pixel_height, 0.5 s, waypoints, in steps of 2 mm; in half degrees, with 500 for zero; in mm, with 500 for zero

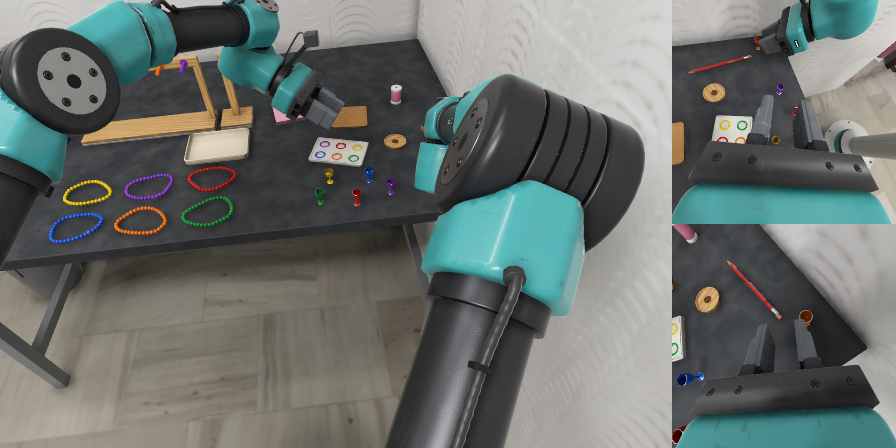R 197 569 665, 29 59 75, 93 2 -37, 28. L -38 456 699, 82 50 -29, -33 0 -94, 28. Camera 1431, -5 74 67, 100 6 0

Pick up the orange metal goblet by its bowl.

R461162430479553514500 L331112487
